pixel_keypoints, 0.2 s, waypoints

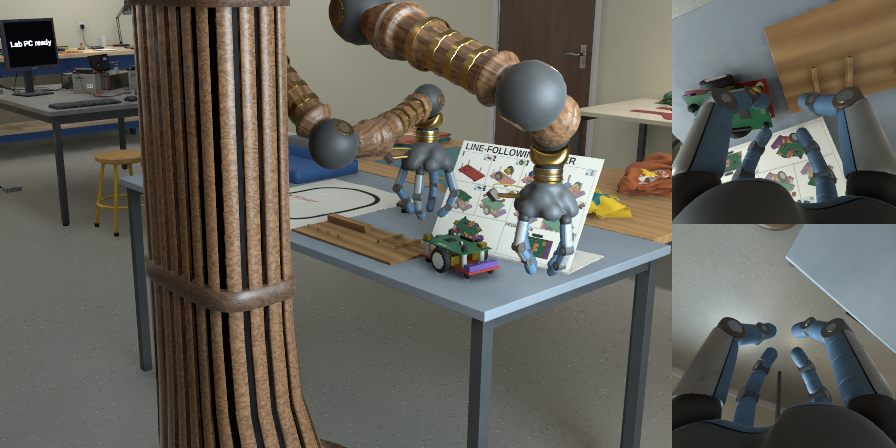R 434 84 1798, 1 96 27, 87 -14 48, 38, tips 0 -29 179, 29 0 179, 0 29 179, -29 0 179. L 233 -38 2218, 1 96 26, -93 -9 37, 62, tips 0 41 179, 41 0 179, 0 -41 179, -41 0 179. Base. Camera 1467, -1 -96 -27

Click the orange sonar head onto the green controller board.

R707476500692561499715555501t500500499i500500500m500500500r500500500 L580404519564467520595472518t500500500i500500500m500500500r500500500
